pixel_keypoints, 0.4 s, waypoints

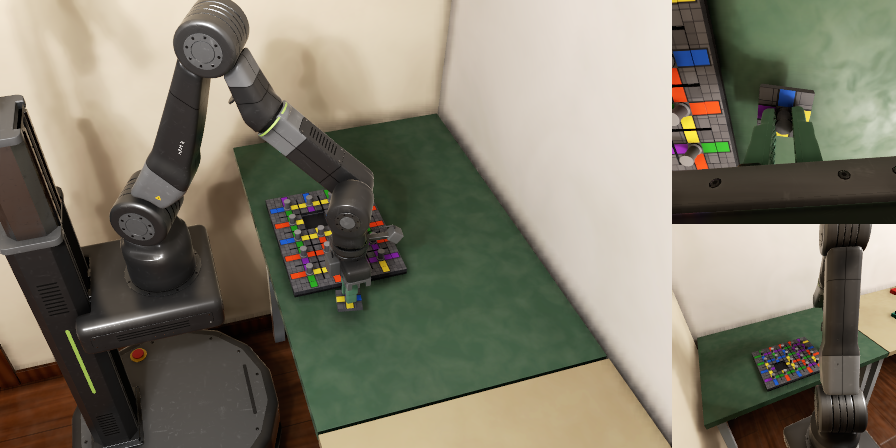R 26 137 1339, 0 73 69, 31 65 -69, 14. Base. Camera 1079, 0 -73 -69

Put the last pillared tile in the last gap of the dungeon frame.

R501480526498538523503552526 B500500500
